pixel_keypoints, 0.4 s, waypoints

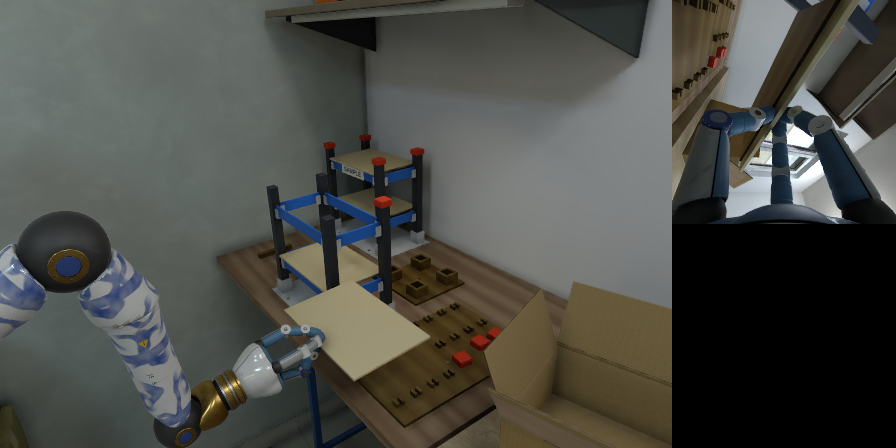R -35 192 819, 81 -44 38, -22 -84 -50, 5, tips 0 -19 142, 5 -4 145, -5 -4 145. Base. Camera 649, -7 -92 -40

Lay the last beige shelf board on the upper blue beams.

R364679482434639490425607469t500518491i466487469m535487468 B500500500
